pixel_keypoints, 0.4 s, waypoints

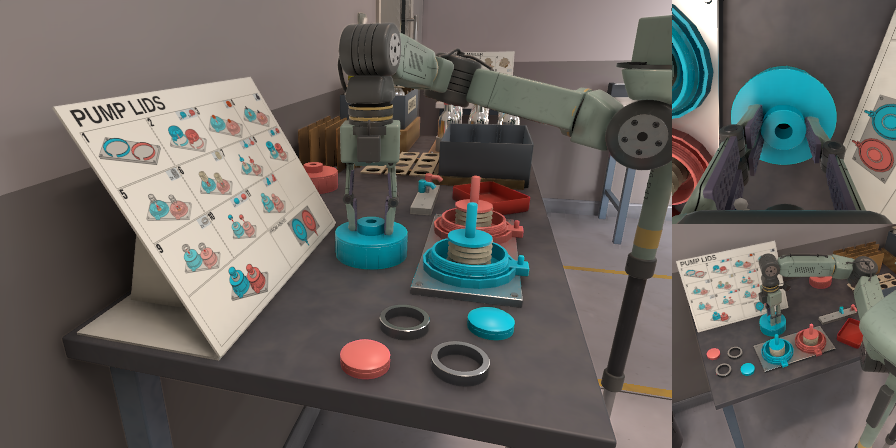R 54 -8 742, 3 94 35, -99 -2 14, 42. Base. Camera 315, -2 -94 -35

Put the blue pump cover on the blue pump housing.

R534351488553469490515468487 B500500500
